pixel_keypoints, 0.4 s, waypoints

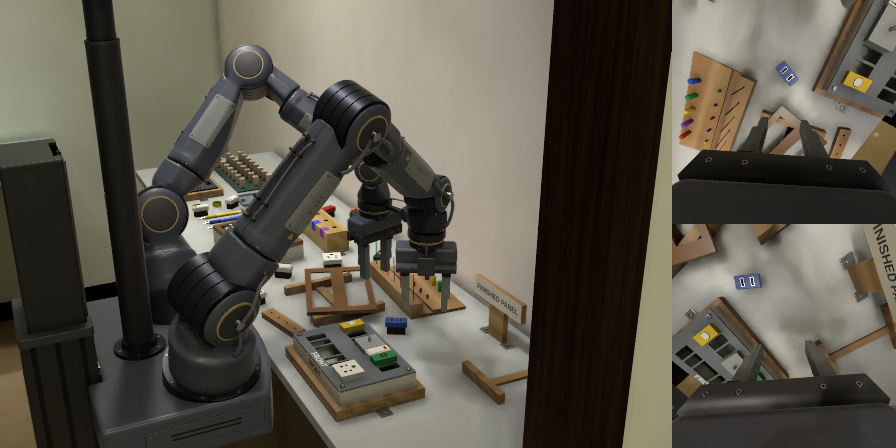R 169 151 1536, 2 93 36, 100 2 -10, 60. L 81 93 1678, 2 93 36, -77 24 -59, 45. Base. Camera 1576, -2 -93 -36

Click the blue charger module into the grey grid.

R561534570540614569581616568 L541449582530532576551516585 B500500500
